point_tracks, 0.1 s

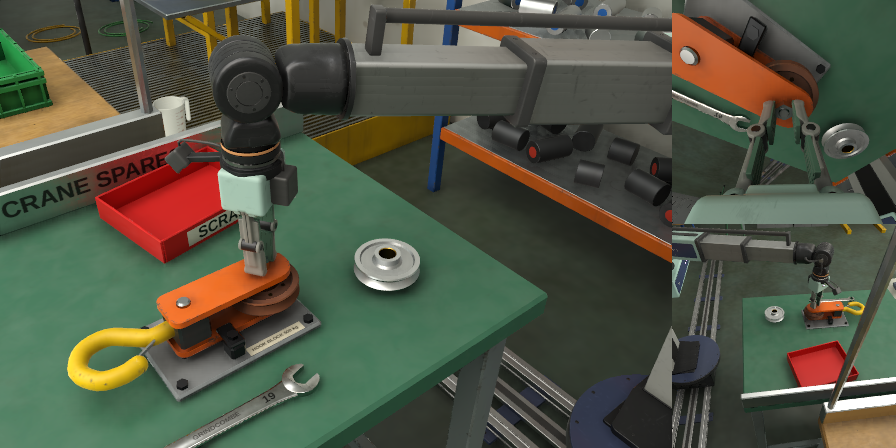R -92 39 772, 0 81 59, 30 -56 77, 18. Base. Camera 581, 0 -81 -59
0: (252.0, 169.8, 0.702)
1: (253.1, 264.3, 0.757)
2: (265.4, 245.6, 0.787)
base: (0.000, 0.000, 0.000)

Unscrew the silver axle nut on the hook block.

0: (252.0, 170.1, 0.702)
1: (254.7, 262.3, 0.761)
2: (263.9, 247.8, 0.783)
